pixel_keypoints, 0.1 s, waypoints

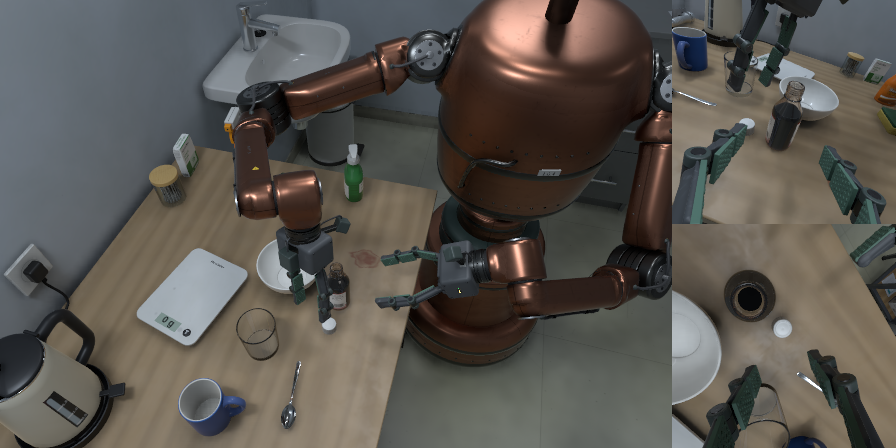R -50 160 951, 5 79 61, 72 40 -57, 62. L 107 117 975, -86 20 47, 17 -76 62, 92. Camera 938, -4 -64 -76

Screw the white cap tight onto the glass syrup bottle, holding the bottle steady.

R483570500470611507503637521 L598572510547552509541619510
